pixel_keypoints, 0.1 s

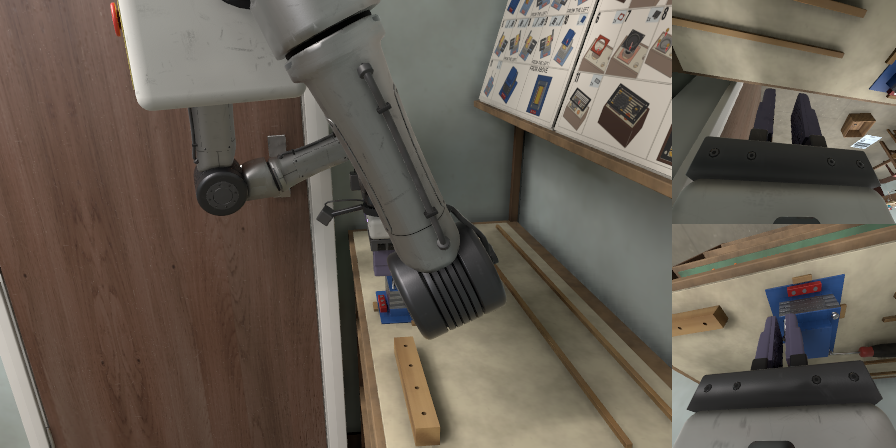R 85 74 894, 6 94 35, -1 -35 94, 8. L 83 -25 1135, 5 94 35, 2 35 -94, 22. Base. Camera 489, -5 -94 -34

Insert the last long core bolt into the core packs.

R546473505549575507547566501 L534402500 B500500500
